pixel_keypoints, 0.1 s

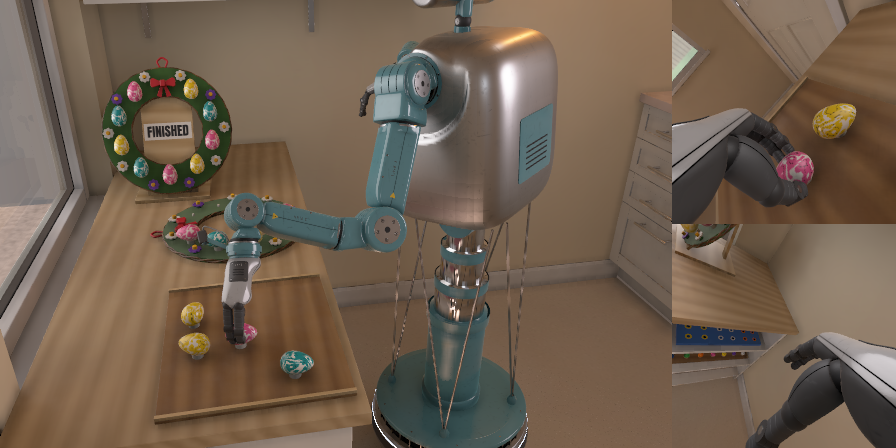R 130 -341 1850, 1 90 44, -77 -28 58, 96, tips 15 -12 123, 21 106 124, 4 106 125. L -184 200 1108, 1 89 45, -4 -45 89, 35, tips 15 -18 125, 24 -69 126, 6 -68 126. Base. Camera 719, -1 -90 -44

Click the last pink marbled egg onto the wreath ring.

R541281500 L396550501403624493400641507t503469491i498514496m499514495
